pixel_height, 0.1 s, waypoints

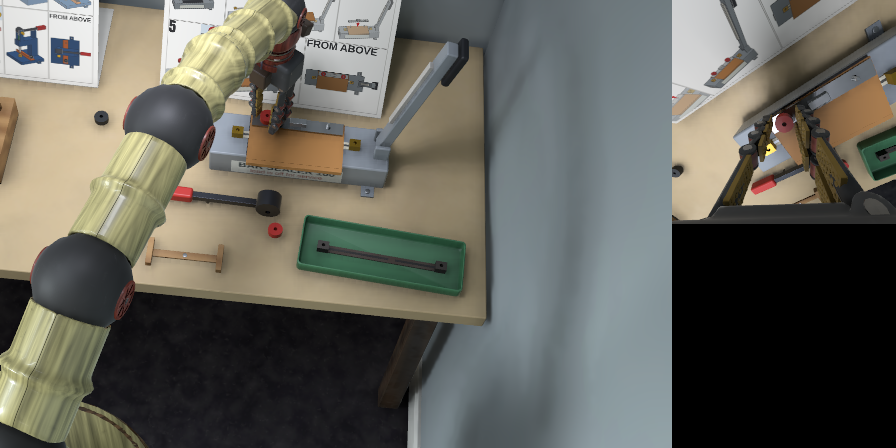R 54 1572 1117, -1 100 0, 83 1 -56, 33. Camera 1665, 10 86 49, 99 -11 0

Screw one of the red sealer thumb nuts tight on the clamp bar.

R266112094500500500500
